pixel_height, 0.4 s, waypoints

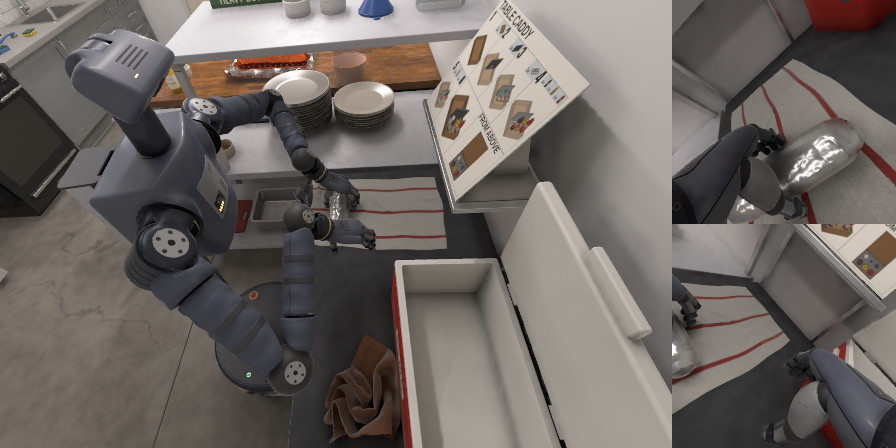R -22 720 492, 8 100 2, 95 -9 29, 80, tips 15 -1 124, 21 94 125, 4 94 125, -13 94 121, -28 96 107. L -59 821 735, 0 100 -1, -99 0 10, 83, tips 15 1 125, 21 -97 126, 4 -97 125, -12 -98 122, -28 -98 106. Base. Camera 848, -7 78 62, 100 9 0

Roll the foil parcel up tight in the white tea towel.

R351244128t500500500i500500500m500500500r500500500l500500500 L340204027500500500494t500503499i500509499m500511500r500510500l500506503 B500500500
